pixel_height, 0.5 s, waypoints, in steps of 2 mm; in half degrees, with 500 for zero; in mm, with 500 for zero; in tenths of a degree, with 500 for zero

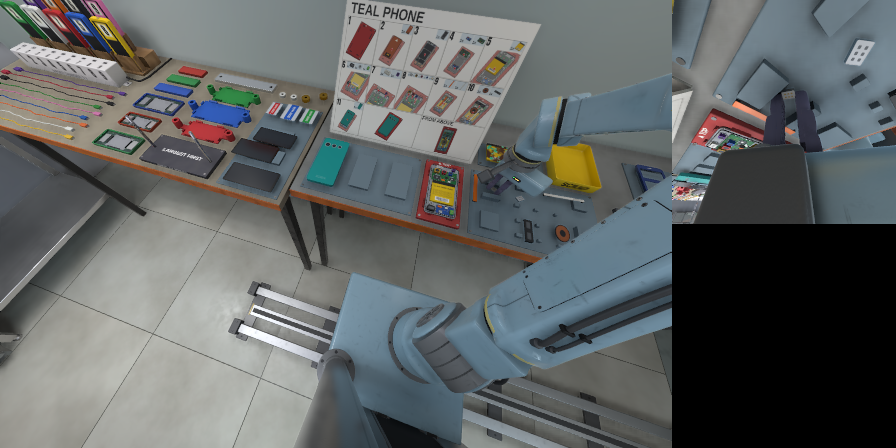R 409 471 355, 0 100 0, 61 0 -80, 12. Base. Camera 1309, 0 89 46, 100 0 0

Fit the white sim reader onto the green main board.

R496182426500499500488 B500500500
